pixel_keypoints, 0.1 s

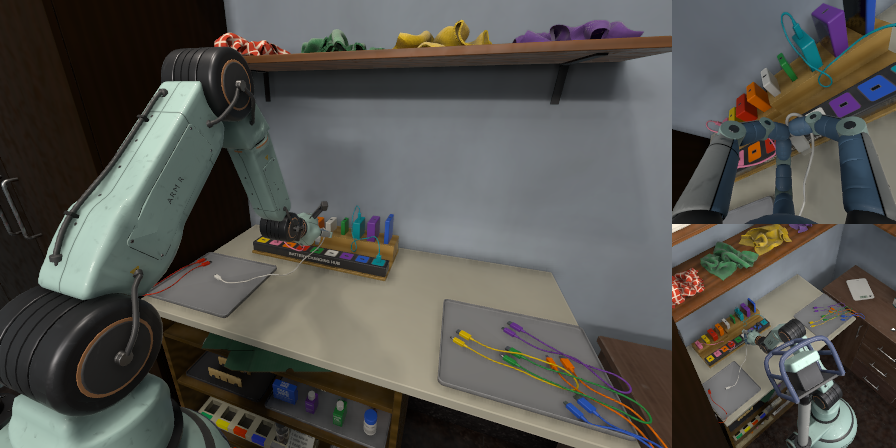R -57 22 969, 31 7 95, 24 96 -15, 3, tips 0 -2 133, 13 7 133, -11 6 132. Base. Camera 551, 0 -92 -40

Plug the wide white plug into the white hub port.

R474507523489502517490507520t500504497i494497497m504498498 B500500500
